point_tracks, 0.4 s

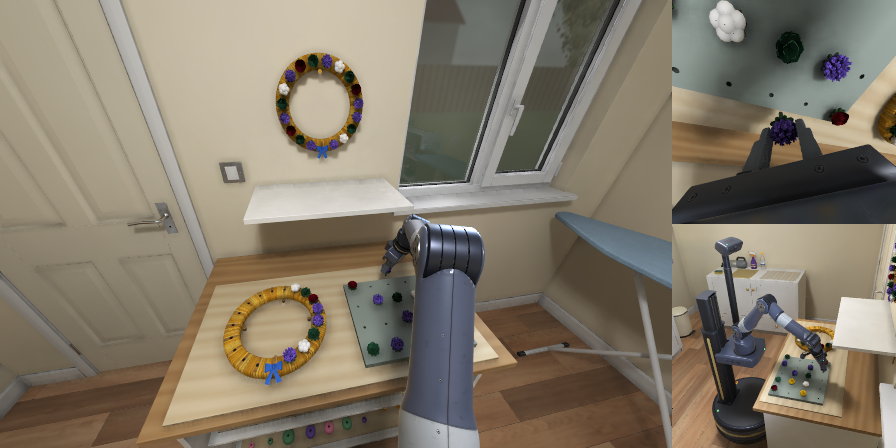R 196 166 856, -25 69 67, -69 36 -63, 35. Base. Head -10 30. Camera 691, 0 -87 -50
0: (400.2, 246.8, 0.775)
1: (390.0, 263.0, 0.873)
2: (382.2, 269.8, 0.839)
base: (0.000, 0.000, 0.000)
head: (-0.175, 0.524)

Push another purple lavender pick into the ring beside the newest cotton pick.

0: (373.3, 243.5, 0.757)
1: (363.3, 262.5, 0.844)
2: (359.9, 265.1, 0.831)
